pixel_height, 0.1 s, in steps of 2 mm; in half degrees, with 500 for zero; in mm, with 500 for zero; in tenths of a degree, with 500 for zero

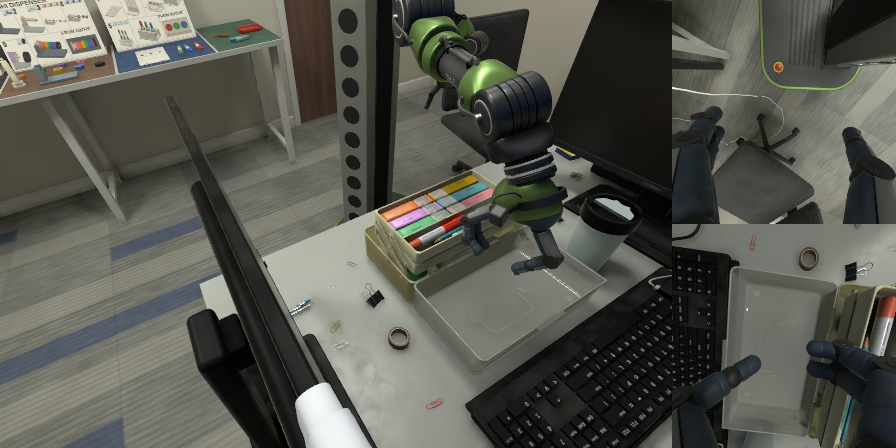R 228 434 364, -17 98 -12, -67 -3 74, 44, tips 0 -31 130, 12 30 131, -12 29 131. L 378 595 1259, 3 100 -5, -81 5 58, 126, tips 0 75 145, 12 -74 147, -12 -74 147. Base. Camera 1328, -4 68 73, 100 6 0

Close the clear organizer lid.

R525293433487482509504t500498500i500503500m500502500 L445108367 B500500500
